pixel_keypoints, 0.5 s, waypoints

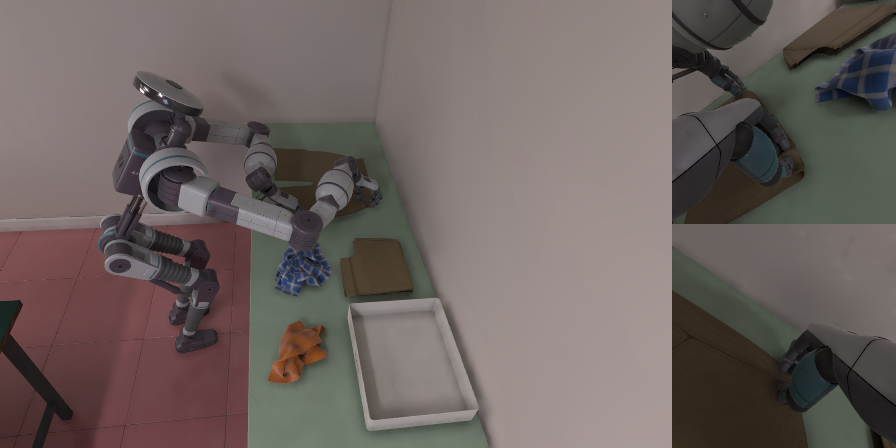R 143 -108 2094, -5 72 69, 99 -5 13, 23, tips 23 41 150, 29 82 152, 6 87 152. L -214 -12 1960, -7 73 68, -99 4 -14, 16, tips 22 -43 150, 29 -78 153, 6 -80 153. Base. Camera 1371, 6 -72 -69

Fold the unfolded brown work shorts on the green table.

R530436501525466501530465500t500508499i500492499m500491500 L452465501449496502454495501t500495499i500507499m500505499 B500500500
